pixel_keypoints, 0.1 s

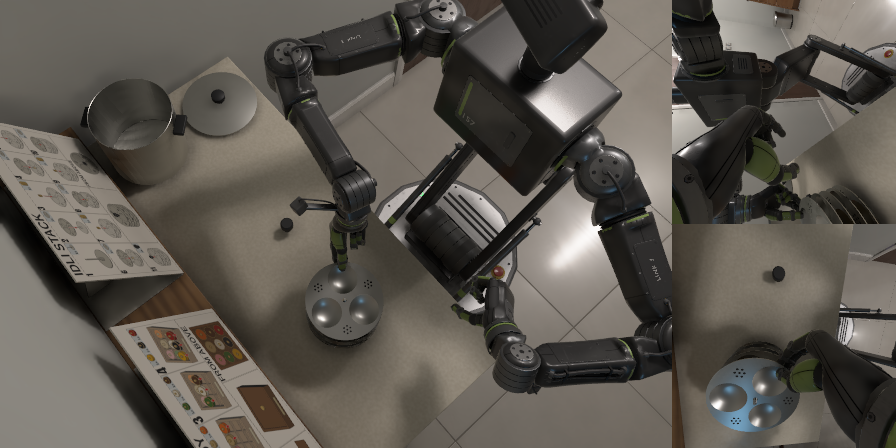R 13 86 1269, 4 93 37, -13 -36 92, 0, tips 16 46 123, 23 58 124, 7 58 125, -10 43 56, -22 42 51. L 256 140 1190, -57 -14 81, -61 73 -30, 31, tips 15 -15 124, 14 -78 126, 6 -44 74, -10 -40 66, -21 -39 59. Base. Camera 1349, 2 -37 -93

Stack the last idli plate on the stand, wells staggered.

R502480502506564502504558502t499515493i499494498m499490495r500500500l501499501 L678629500621622499637588501t500500500i500500500m500500500r500500500l500500500 B500500500
